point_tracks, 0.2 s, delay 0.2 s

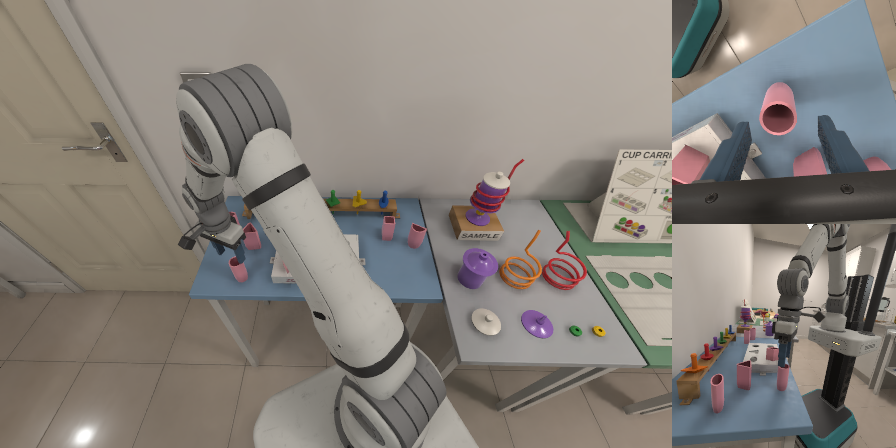R -290 83 807, 0 67 74, -91 -30 27, 59. Base. Head -25 48. Camera 768, 0 -68 -74
0: (216.9, 224.0, 0.718)
1: (241.8, 258.0, 0.796)
2: (218.3, 248.4, 0.818)
base: (0.000, 0.000, 0.000)
head: (-0.430, 0.829)

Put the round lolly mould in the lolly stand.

0: (218.8, 225.3, 0.722)
1: (243.8, 258.3, 0.802)
2: (219.5, 250.0, 0.821)
head: (-0.428, 0.829)
